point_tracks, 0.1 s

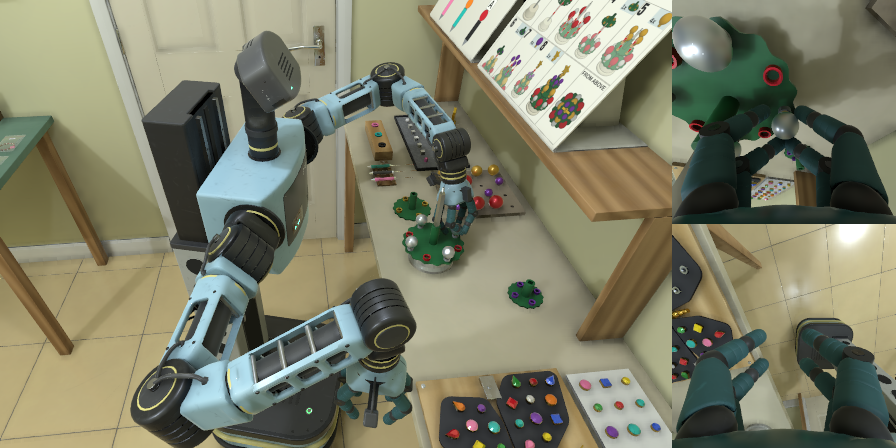R 57 278 689, 0 76 65, -99 -10 12, 36, tips 19 -26 131, 19 26 131, -19 26 131, -19 -26 131. L 304 11 1112, 18 87 46, 85 -38 38, 24, tips 18 18 131, 19 -22 131, -19 -4 127, -19 5 128. Base. Camera 1601, 0 -76 -65
0: (376.4, 359.3, 0.611)
1: (389.6, 405.1, 0.685)
2: (353.8, 399.6, 0.692)
3: (0.019, -0.026, 0.131)
4: (0.019, 0.026, 0.131)
5: (-0.019, 0.026, 0.131)
6: (-0.019, -0.026, 0.131)
10: (453.1, 183.8, 1.057)
11: (462.6, 224.1, 1.120)
12: (449.6, 230.8, 1.104)
13: (0.018, 0.018, 0.131)
14: (0.019, -0.022, 0.131)
15: (-0.019, -0.004, 0.127)
16: (-0.019, 0.005, 0.128)
base: (0.000, 0.000, 0.000)

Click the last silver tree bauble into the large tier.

0: (376.5, 359.3, 0.611)
1: (389.7, 405.2, 0.686)
2: (353.8, 399.6, 0.692)
10: (453.1, 184.0, 1.057)
11: (461.4, 224.9, 1.119)
12: (450.9, 230.3, 1.105)
13: (0.019, 0.015, 0.131)
14: (0.019, -0.016, 0.132)
15: (-0.019, 0.025, 0.105)
16: (-0.019, -0.027, 0.104)
